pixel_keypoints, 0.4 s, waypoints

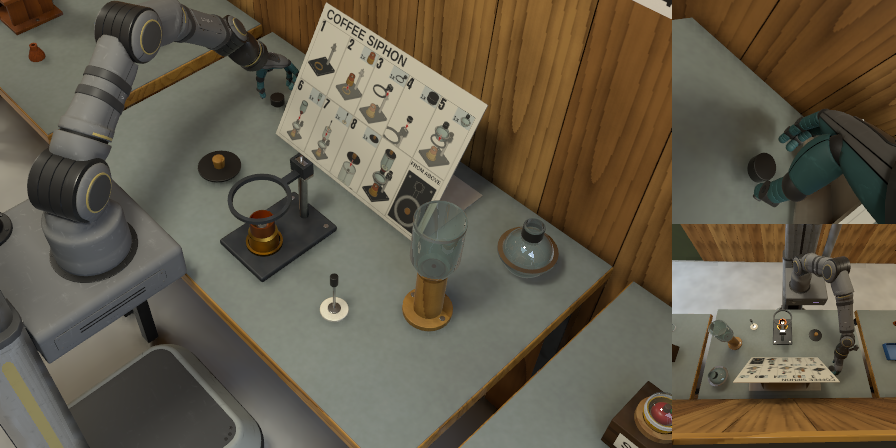R -131 -299 1748, 0 65 76, 85 -40 34, 54, tips 13 6 105, 18 73 106, 3 71 105. Base. Camera 1178, 0 -65 -76

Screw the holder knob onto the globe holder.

R438245512432315514449304508t500516500i500487500m500488500 B500500500
